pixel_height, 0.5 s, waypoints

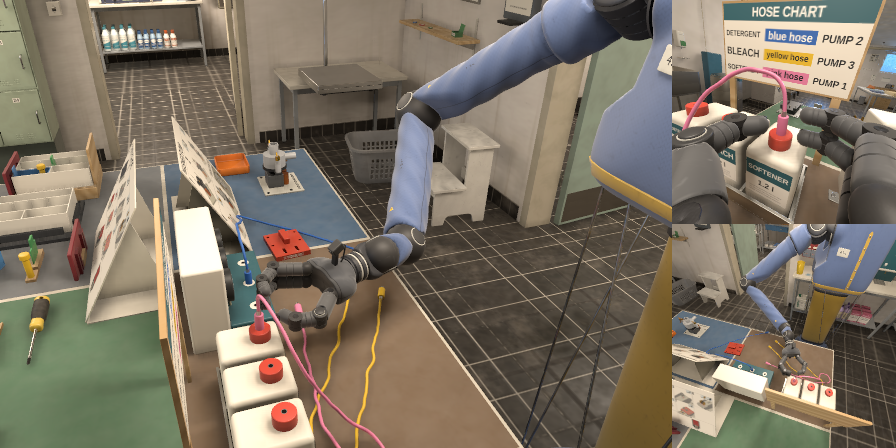R -116 579 724, -77 0 -63, -63 -8 77, 35, tips 0 -30 159, 15 28 160, -15 28 160. Base. Camera 764, 0 49 87, 100 0 0

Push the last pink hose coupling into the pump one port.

R288283197528472509501t500500500i500500500m500500500 B500500500
